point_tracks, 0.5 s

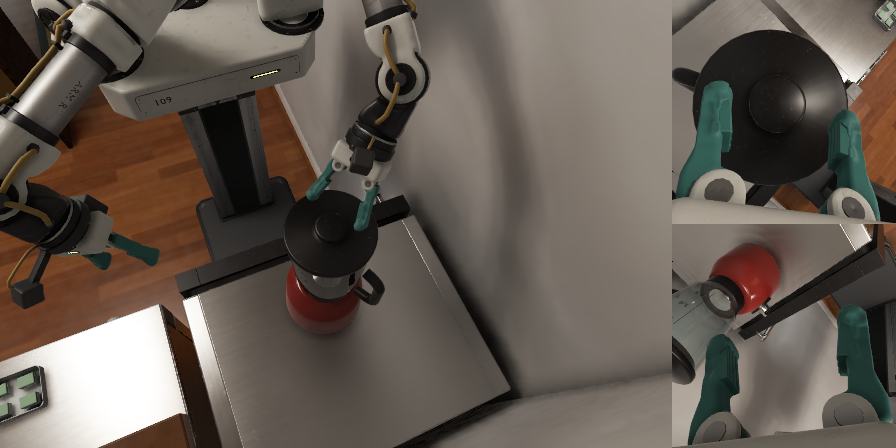R -291 46 590, 32 44 84, -94 9 32, 70. L 3 -25 614, -42 81 40, -82 -53 22, 68. Camera 958, 5 -44 -90
0: (47.3, 217.4, 0.490)
1: (150.7, 254.3, 0.576)
2: (99.6, 258.8, 0.604)
10: (375.8, 130.5, 0.566)
11: (312.5, 189.9, 0.623)
12: (362.5, 222.0, 0.604)

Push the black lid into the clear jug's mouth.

0: (47.7, 216.2, 0.490)
1: (150.9, 253.3, 0.576)
2: (99.7, 257.9, 0.604)
10: (403.1, 82.7, 0.545)
11: (333.7, 147.7, 0.603)
12: (388.6, 181.1, 0.583)
